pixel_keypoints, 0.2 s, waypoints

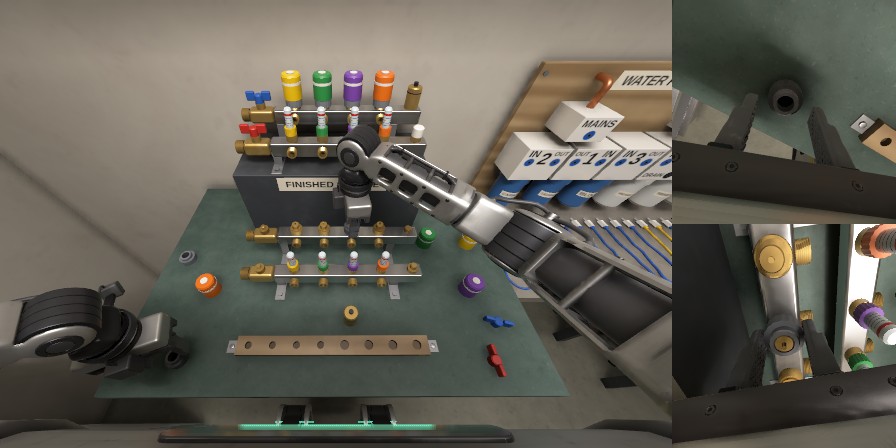R 39 4 544, 0 64 77, 11 76 -64, 37. L -324 249 426, 0 64 77, 94 -26 22, 52. Base. Head 0 50. Camera 1332, 0 -64 -77

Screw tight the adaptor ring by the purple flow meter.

R518445500514496479516506523 L283670500 B500500500 E500499
